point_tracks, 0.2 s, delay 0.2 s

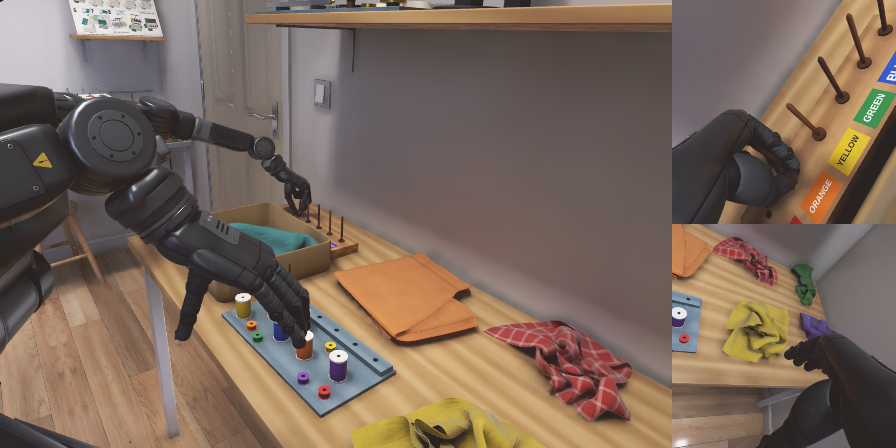R -101 109 483, -3 92 38, 99 -2 14, 96, tips 15 -12 123, 21 106 124, 4 106 125, -13 107 122, -28 104 102. L -120 -43 1431, -2 92 38, -99 5 -16, 0, tips 15 -40 124, 24 -53 126, 6 -55 125, -10 -40 64, -21 -39 58. Base. Camera 559, 3 -92 -38
0: (234.1, 221.3, 0.437)
1: (183.2, 329.0, 0.475)
2: (294.8, 323.3, 0.491)
3: (0.015, -0.012, 0.123)
4: (0.021, 0.106, 0.124)
5: (0.004, 0.106, 0.125)
6: (-0.013, 0.107, 0.122)
7: (-0.028, 0.104, 0.102)
10: (296.1, 172.2, 1.385)
11: (293.4, 209.4, 1.430)
12: (299.8, 209.1, 1.433)
13: (0.015, -0.040, 0.124)
14: (0.024, -0.053, 0.126)
15: (0.006, -0.055, 0.125)
16: (-0.010, -0.040, 0.064)
17: (-0.021, -0.039, 0.058)
base: (0.000, 0.000, 0.000)

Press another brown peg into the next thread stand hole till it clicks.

0: (234.6, 220.5, 0.438)
1: (183.7, 328.1, 0.476)
2: (295.1, 322.4, 0.492)
10: (295.3, 173.8, 1.388)
11: (292.3, 210.7, 1.432)
12: (298.7, 210.5, 1.435)
14: (0.024, -0.052, 0.126)
15: (0.006, -0.054, 0.125)
17: (-0.021, -0.039, 0.059)
